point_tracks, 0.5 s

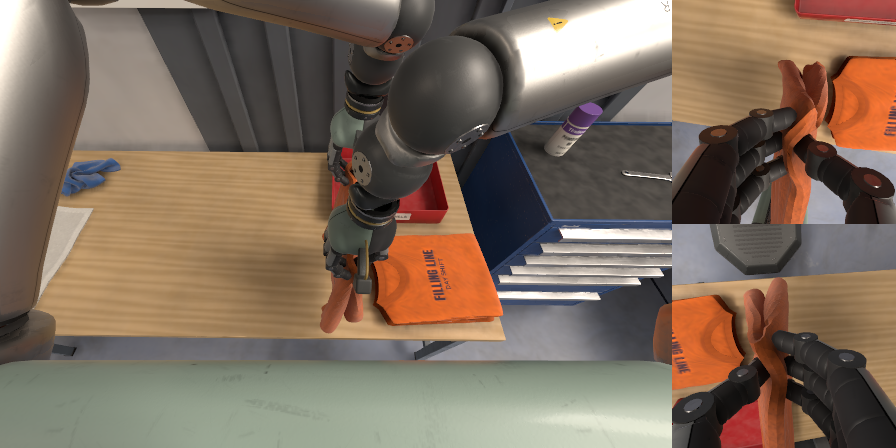R 19 62 459, -15 53 83, -99 -8 -13, 6, tips 0 -18 145, 23 0 146, 0 6 147, -23 3 146. L 21 -110 571, -15 54 83, 99 8 12, 4, tips 0 16 145, 23 0 145, 0 -6 148, -23 0 145. Base. Head 0 57. Camera 1640, 0 -54 -84
0: (363.3, 221.2, 0.359)
1: (354.1, 260.1, 0.461)
2: (338.7, 259.2, 0.458)
3: (0.000, -0.018, 0.145)
4: (0.023, 0.000, 0.146)
5: (0.000, 0.006, 0.147)
6: (-0.023, 0.003, 0.146)
10: (357.3, 121.9, 0.472)
11: (350.7, 171.1, 0.573)
12: (339.4, 169.8, 0.570)
13: (0.000, 0.016, 0.145)
14: (0.023, 0.000, 0.145)
15: (0.000, -0.006, 0.148)
16: (-0.023, 0.000, 0.145)
base: (0.000, 0.000, 0.000)
head: (0.000, 1.000)

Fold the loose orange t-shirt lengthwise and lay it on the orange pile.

0: (364.7, 221.4, 0.359)
1: (353.2, 260.1, 0.460)
2: (341.5, 259.4, 0.458)
3: (0.000, 0.001, 0.137)
4: (0.023, -0.010, 0.141)
5: (0.000, -0.007, 0.141)
6: (-0.023, -0.006, 0.142)
10: (358.4, 121.8, 0.472)
11: (350.7, 170.8, 0.572)
12: (341.1, 169.8, 0.570)
13: (0.000, -0.003, 0.136)
14: (0.023, 0.006, 0.142)
15: (0.000, 0.008, 0.142)
16: (-0.023, 0.007, 0.142)
